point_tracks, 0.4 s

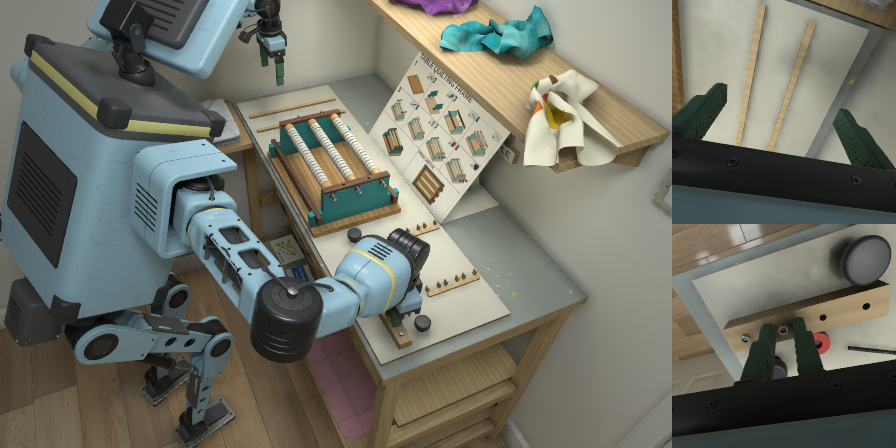R 124 198 1142, -3 70 71, -35 -67 65, 20. L -191 -456 1593, -3 70 71, -45 -65 62, 110. Base. Camera 992, 3 -70 -71
0: (399.2, 280.3, 1.056)
1: (396.7, 322.6, 1.129)
2: (388.9, 308.0, 1.155)
10: (268.9, 32.1, 1.508)
11: (263.4, 60.6, 1.633)
12: (279.7, 80.9, 1.553)
base: (0.000, 0.000, 0.000)

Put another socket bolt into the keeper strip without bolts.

0: (399.0, 280.4, 1.055)
1: (394.6, 319.0, 1.135)
2: (390.7, 311.6, 1.147)
